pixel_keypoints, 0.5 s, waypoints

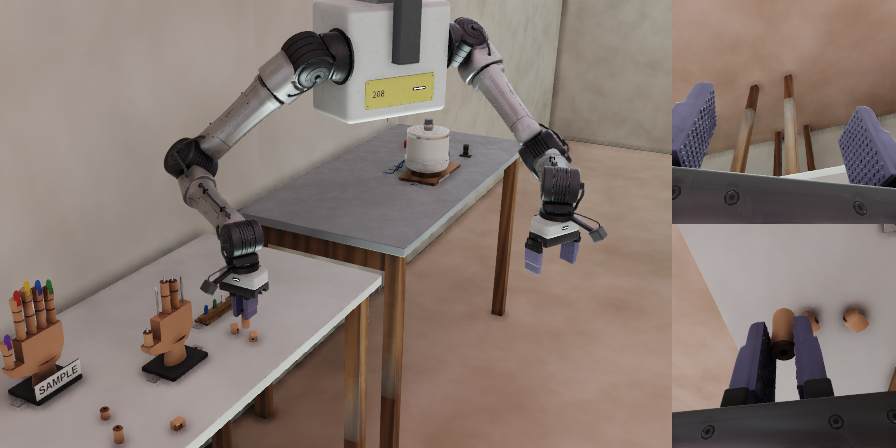R -200 190 1721, 0 93 37, -87 -19 45, 17. L 459 79 1671, 0 93 38, -85 20 -49, 94. Camera 1719, 0 -93 -38

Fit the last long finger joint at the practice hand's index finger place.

R358478444365559448358556444 L718476500693563500731545500
